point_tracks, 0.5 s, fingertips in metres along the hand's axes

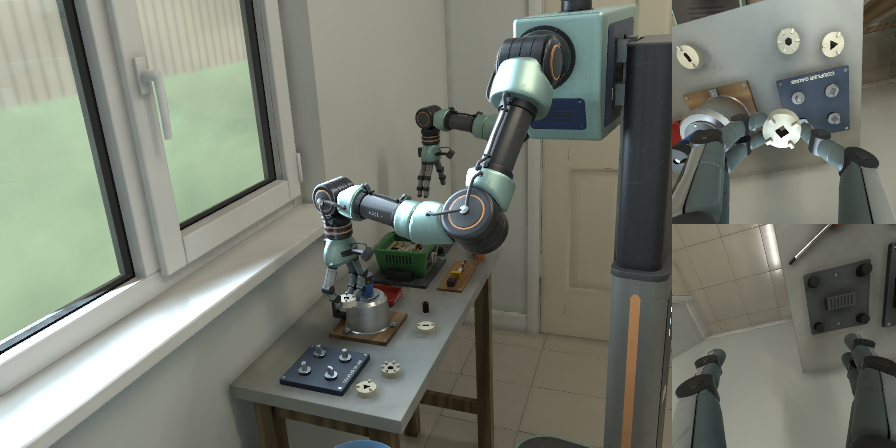R 324 -124 2046, 10 94 33, -57 32 -75, 126, tips 0 -75 146, 12 74 147, -12 74 147. L 21 162 1344, 10 94 33, -65 31 -69, 33, tips 0 24 145, 12 -25 146, -12 -25 146. Base. Camera 745, -10 -94 -33
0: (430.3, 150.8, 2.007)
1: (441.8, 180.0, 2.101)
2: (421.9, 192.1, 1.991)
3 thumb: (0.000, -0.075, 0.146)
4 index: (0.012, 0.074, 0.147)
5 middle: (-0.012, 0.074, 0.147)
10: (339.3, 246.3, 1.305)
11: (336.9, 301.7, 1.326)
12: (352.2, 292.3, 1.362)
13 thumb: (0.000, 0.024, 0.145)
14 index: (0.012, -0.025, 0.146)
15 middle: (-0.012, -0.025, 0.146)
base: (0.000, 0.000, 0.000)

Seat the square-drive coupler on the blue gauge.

0: (430.4, 150.9, 2.007)
1: (441.8, 180.1, 2.101)
2: (421.9, 192.2, 1.991)
10: (303.0, 286.9, 1.281)
11: (303.6, 341.2, 1.307)
12: (315.4, 333.3, 1.334)
13 thumb: (0.000, -0.003, 0.132)
14 index: (0.012, -0.001, 0.137)
15 middle: (-0.012, 0.000, 0.137)
